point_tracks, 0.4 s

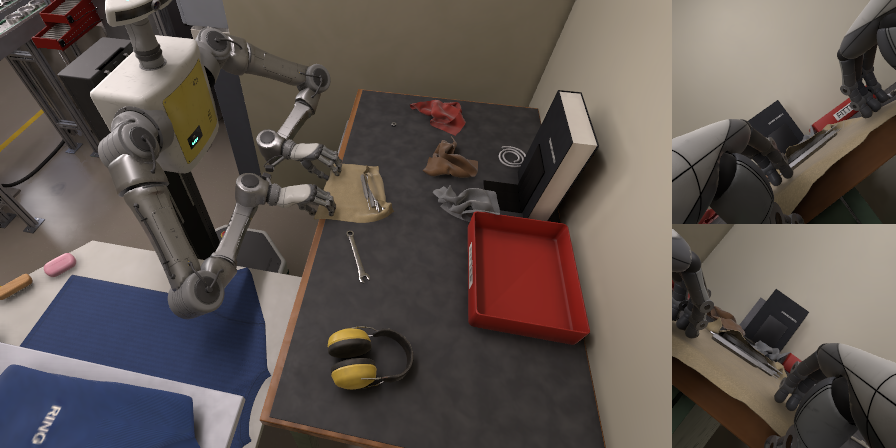R -37 -43 1183, 62 52 59, 78 -35 -52, 36, tips 14 25 134, 25 77 135, 6 78 136, -11 78 132. L -16 -166 1286, 70 60 38, -63 29 72, 39, tips 14 -23 134, 25 -78 135, 6 -79 135, -11 -77 132. Base. Camera 1820, -1 -62 -78
0: (296.4, 186.4, 1.113)
1: (316.1, 212.2, 1.198)
2: (330.1, 205.5, 1.169)
3: (0.014, 0.025, 0.134)
4: (0.025, 0.077, 0.135)
5: (0.006, 0.078, 0.136)
6: (-0.011, 0.078, 0.132)
10: (303.6, 148.9, 1.241)
11: (324.7, 176.5, 1.308)
12: (335.8, 169.7, 1.265)
13: (0.014, -0.023, 0.134)
14: (0.025, -0.078, 0.135)
15: (0.006, -0.079, 0.135)
16: (-0.011, -0.077, 0.132)
base: (0.000, 0.000, 0.000)

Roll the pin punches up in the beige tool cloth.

0: (296.0, 186.2, 1.112)
1: (316.3, 211.7, 1.197)
2: (329.1, 205.6, 1.170)
3: (0.015, 0.029, 0.134)
4: (0.025, 0.075, 0.135)
5: (0.006, 0.076, 0.135)
6: (-0.011, 0.073, 0.132)
10: (301.5, 150.3, 1.249)
11: (325.3, 176.6, 1.307)
12: (334.1, 169.9, 1.268)
13: (0.014, -0.030, 0.133)
14: (0.025, -0.073, 0.134)
15: (0.006, -0.076, 0.134)
16: (-0.011, -0.076, 0.132)
